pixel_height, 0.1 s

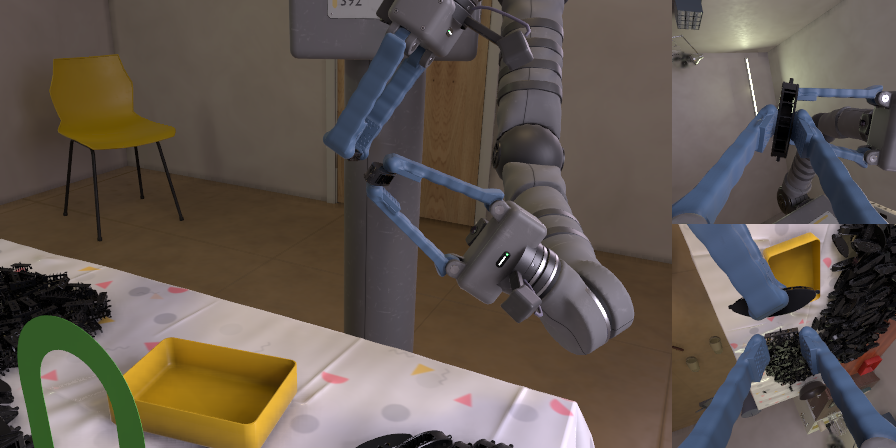R 15 152 643, -54 84 -5, -33 -27 -90, 32. L 52 188 626, -84 -54 9, 55 -84 6, 14. Camera 436, 0 35 94, 100 0 0

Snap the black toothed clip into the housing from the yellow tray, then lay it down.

R355141282500499500494 L386178247500500500486
